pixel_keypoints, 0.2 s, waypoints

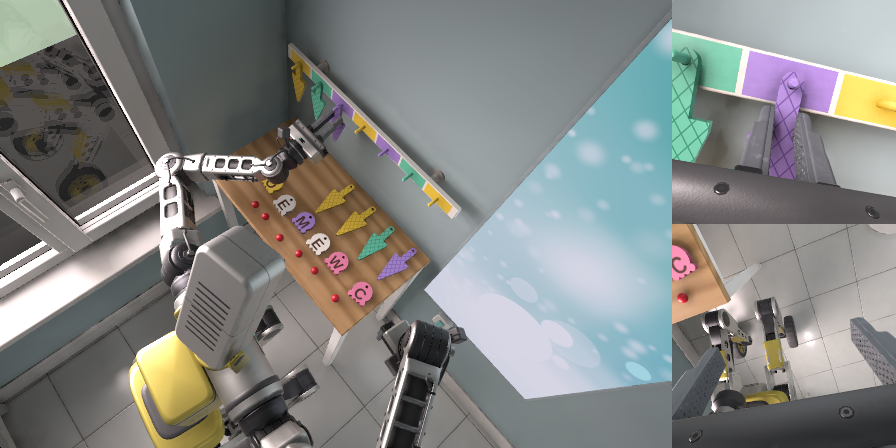R 127 276 869, -8 42 90, 54 78 -32, 110. L -3 -278 1131, 75 -66 3, 64 71 -28, 18. Base. Camera 1178, 8 -42 -90

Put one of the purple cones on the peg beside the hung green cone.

L466384502502342504497335499 B500500500
